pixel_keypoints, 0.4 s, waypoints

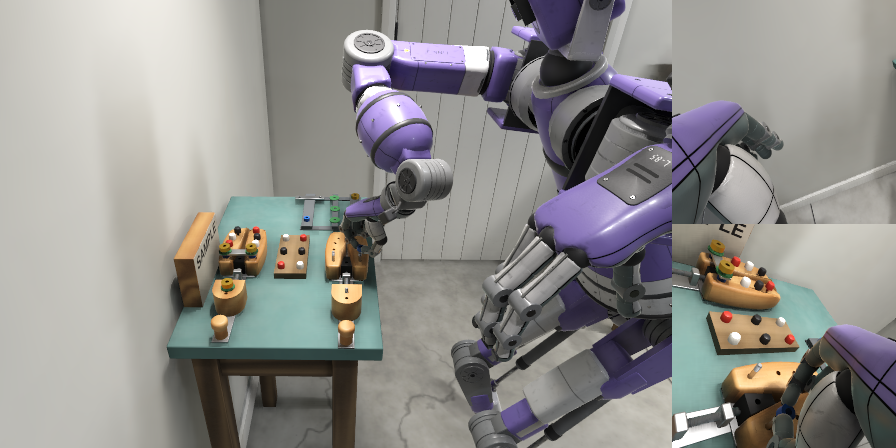R 47 52 895, -5 83 56, -70 -43 57, 3, tips 18 34 106, 19 58 108, 6 44 63, -10 43 56. L 171 67 353, 0 85 52, 99 -9 14, 96, tips 15 12 123, 21 -106 124, 4 -106 125, -13 -107 122. Base. Camera 573, 0 -85 -52

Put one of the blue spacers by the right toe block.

R528466507526548508520542504t501503498i501496498m500500500r500500500 L769416500 B500500500
